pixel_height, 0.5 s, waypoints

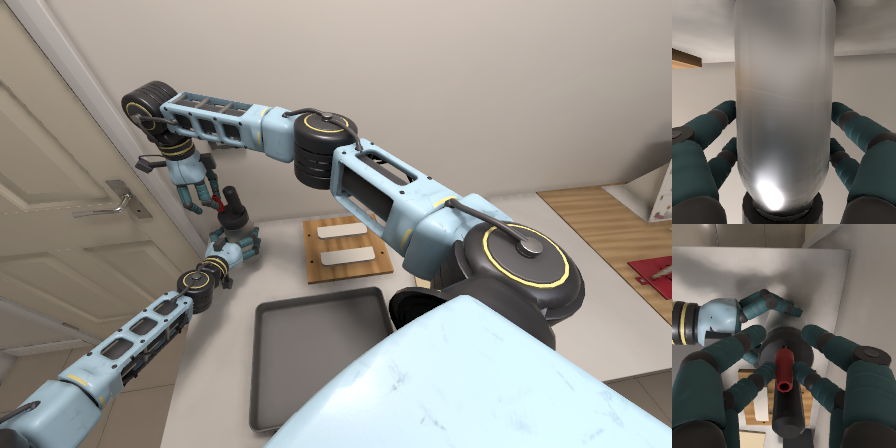R -304 407 421, 1 100 0, -18 0 98, 28, tips 19 -22 131, 19 22 131, -19 14 130, -19 -14 130. L -266 544 427, 8 35 93, -100 0 8, 71, tips 18 43 131, 19 -44 131, -19 -43 131, -19 43 131. Base. Head -47 49. Camera 640, 0 76 65, 100 0 0

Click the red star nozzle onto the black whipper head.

R210207213500500500499i500499500m500479490r500521490 L240235095500500500485t501485499i501525497m501525497r501475496 B500500500
